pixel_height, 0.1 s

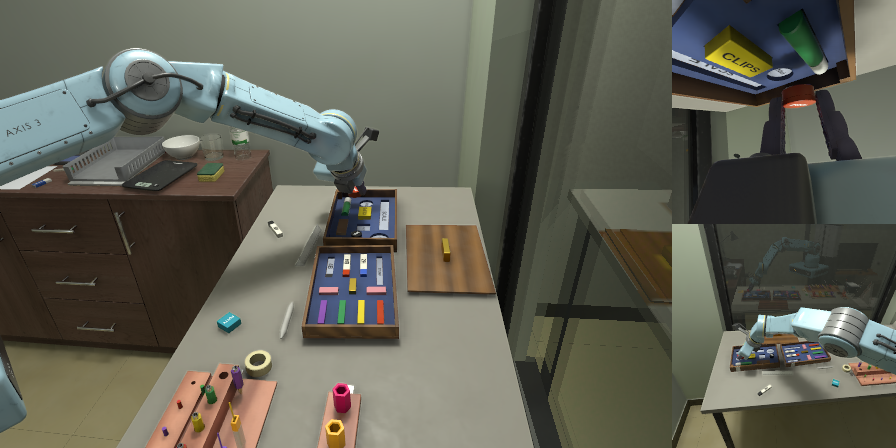R 27 428 891, 27 81 52, -89 0 46, 29. Camera 486, -3 50 87, 100 6 0

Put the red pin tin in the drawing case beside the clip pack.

R368190048501505500493
